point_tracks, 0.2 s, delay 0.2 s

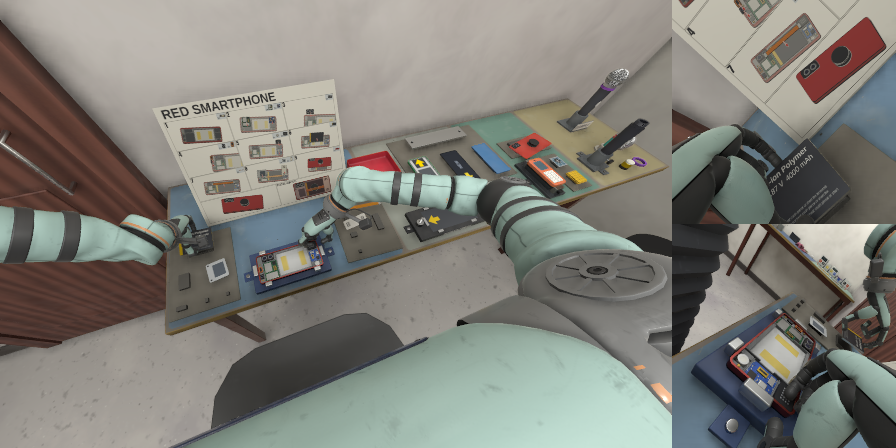R -52 55 638, -5 64 77, -94 23 -25, 11, tips 14 22 90, 15 54 88, 6 37 63. L -356 41 607, -2 53 85, 35 79 -49, 35, tips 13 -7 97, 13 -71 97, 6 -38 53. Base. Head -20 54. Camera 583, 2 -53 -85
0: (314.7, 213.5, 0.546)
1: (321.0, 242.3, 0.642)
2: (309.8, 245.2, 0.634)
3: (0.014, 0.022, 0.090)
4: (0.015, 0.054, 0.088)
5: (0.006, 0.037, 0.063)
10: (167.3, 212.2, 0.506)
11: (195.0, 248.5, 0.594)
12: (193.6, 230.6, 0.621)
13: (0.013, -0.007, 0.097)
14: (0.013, -0.071, 0.097)
15: (0.006, -0.038, 0.053)
base: (0.000, 0.000, 0.000)
head: (-0.351, 0.951)

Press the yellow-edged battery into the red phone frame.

0: (315.2, 216.3, 0.556)
1: (322.8, 243.9, 0.652)
2: (310.4, 247.2, 0.644)
3: (0.015, 0.022, 0.091)
4: (0.012, 0.063, 0.097)
10: (168.0, 211.0, 0.507)
11: (195.3, 244.8, 0.599)
12: (194.3, 232.0, 0.618)
13: (0.013, -0.014, 0.096)
14: (0.013, -0.065, 0.096)
